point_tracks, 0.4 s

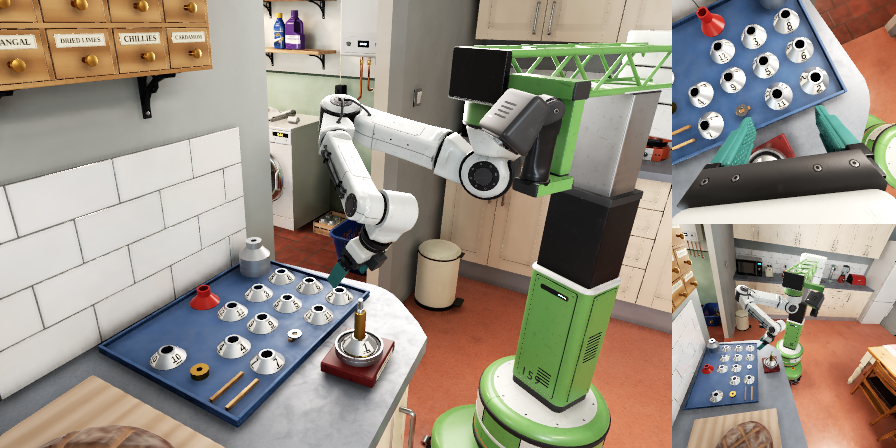R 28 113 1080, -40 62 68, 70 -27 66, 83. Base. Camera 689, 1 -92 -40
0: (370.4, 241.1, 0.999)
1: (331.2, 280.1, 1.046)
2: (362.0, 264.6, 1.114)
base: (0.000, 0.000, 0.000)

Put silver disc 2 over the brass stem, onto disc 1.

0: (356.9, 245.9, 1.069)
1: (323.3, 277.1, 1.138)
2: (359.7, 267.5, 1.184)
